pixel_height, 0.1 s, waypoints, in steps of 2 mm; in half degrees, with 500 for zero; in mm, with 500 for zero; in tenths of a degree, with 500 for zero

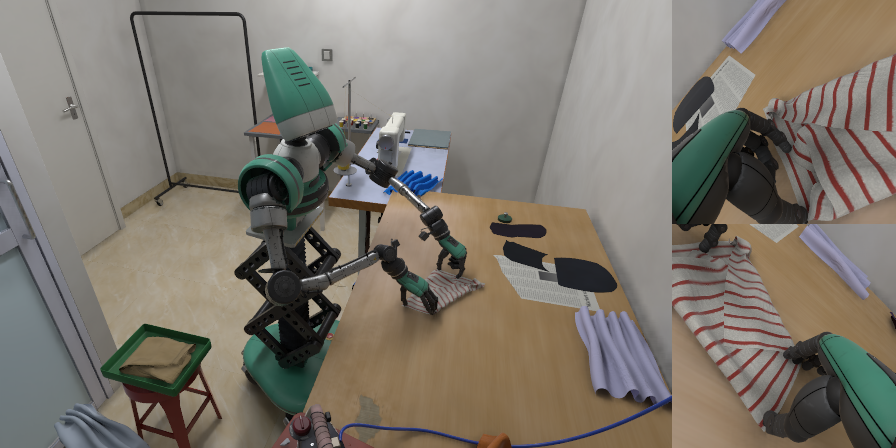R 250 915 1035, 2 100 0, 96 -2 -27, 72, tips 15 16 124, 21 102 125, 4 104 126, -13 102 122, -27 98 106. L 410 917 1205, 1 100 -2, -82 2 57, 40, tips 10 2 124, 21 -73 125, 6 -33 91, -8 -30 82, -19 -32 77. Base. Camera 1731, -1 51 86, 100 1 0

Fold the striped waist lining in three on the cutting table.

R414303408500499498502t501499500i500502499m500499500r500500500l500501499 L451271407500490499501t500500500i500499501m500500501r500500500l502500500 B500500500
